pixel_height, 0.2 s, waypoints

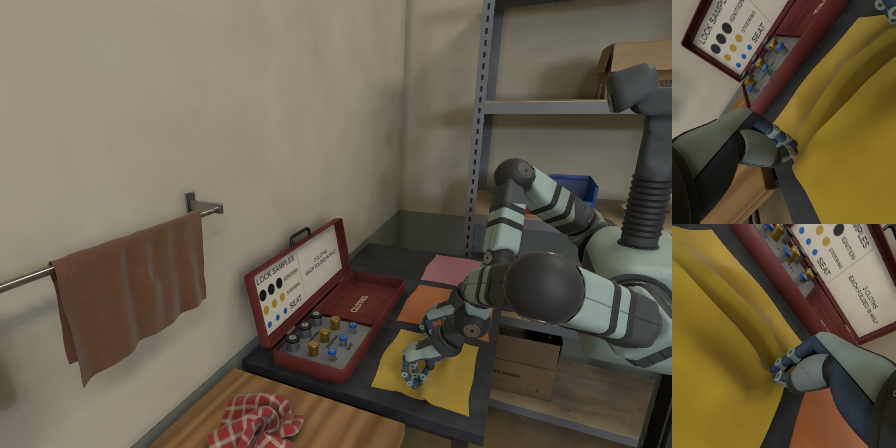R 251 604 887, 0 100 0, -91 1 42, 0, tips 9 36 103, 18 41 105, 3 56 104, -11 43 102. L 169 583 712, 0 100 0, 91 -1 -42, 0, tips 12 -36 104, 17 -43 106, 3 -43 105, -10 -42 102. Base. Camera 616, -1 30 95, 100 2 0

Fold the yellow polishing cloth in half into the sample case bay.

R435339013500500500501t507520491i498485493m500498499r500500500 L419378033501500501500t501497499i500504499m500500499r500500500 B500500500
